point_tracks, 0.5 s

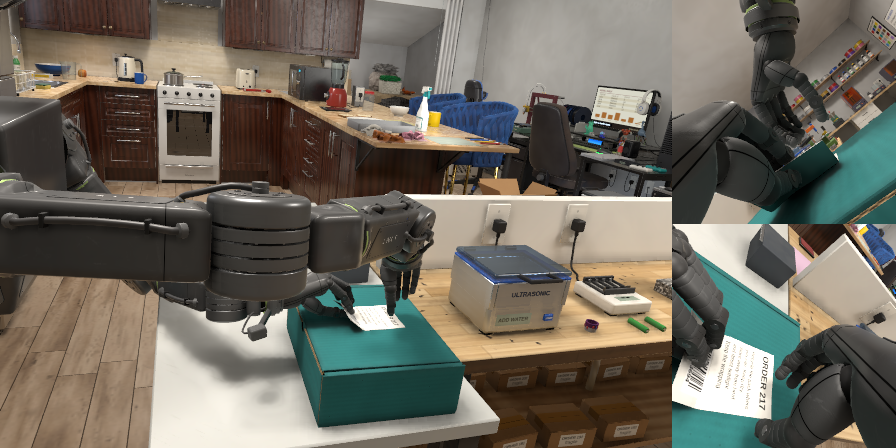R 93 130 853, 0 94 33, 12 -33 94, 37, tips 12 15 104, 18 64 105, 3 65 105, -11 65 102, -23 66 92. L 17 148 866, 73 56 39, -64 76 10, 0, tips 13 -36 103, 18 -44 105, 4 -45 104, -10 -42 102, -23 -42 92. Base. Camera 1302, 9 -95 -31
0: (392.9, 233.6, 0.814)
1: (389.7, 308.7, 0.826)
2: (390.4, 292.7, 0.880)
3: (0.012, 0.015, 0.104)
4: (0.018, 0.064, 0.105)
5: (0.003, 0.065, 0.105)
6: (-0.011, 0.065, 0.102)
7: (-0.023, 0.066, 0.092)
10: (291.6, 272.9, 0.819)
11: (341.4, 314.0, 0.867)
12: (348.9, 305.3, 0.865)
13: (0.013, -0.036, 0.103)
14: (0.018, -0.044, 0.105)
15: (0.004, -0.045, 0.104)
16: (-0.010, -0.042, 0.102)
17: (-0.023, -0.042, 0.092)
base: (0.000, 0.000, 0.000)

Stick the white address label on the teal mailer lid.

0: (386.8, 241.0, 0.854)
1: (385.7, 313.0, 0.864)
2: (384.9, 298.1, 0.918)
3: (0.012, 0.014, 0.104)
4: (0.018, 0.063, 0.105)
6: (-0.011, 0.064, 0.102)
10: (291.7, 273.0, 0.819)
11: (341.4, 314.2, 0.867)
12: (349.1, 305.4, 0.865)
13: (0.014, -0.045, 0.100)
14: (0.017, -0.036, 0.101)
15: (0.003, -0.042, 0.103)
16: (-0.009, -0.039, 0.101)
